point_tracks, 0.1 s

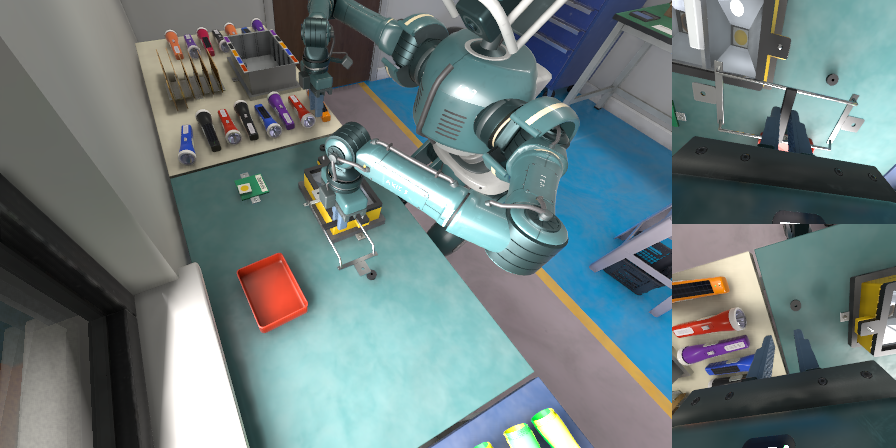R -58 -338 938, -5 59 81, 44 74 -51, 28. L 9 -7 701, -6 59 80, 44 74 -52, 12. Base. Camera 690, 5 -60 -80
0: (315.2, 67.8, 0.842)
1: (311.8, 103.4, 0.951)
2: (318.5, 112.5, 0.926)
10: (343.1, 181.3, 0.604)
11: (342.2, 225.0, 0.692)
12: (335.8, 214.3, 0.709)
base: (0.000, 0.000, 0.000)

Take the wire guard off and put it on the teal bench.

0: (315.2, 67.6, 0.841)
1: (311.8, 103.3, 0.950)
2: (318.5, 112.4, 0.926)
10: (341.1, 205.6, 0.579)
11: (339.4, 245.9, 0.669)
12: (335.2, 238.6, 0.680)
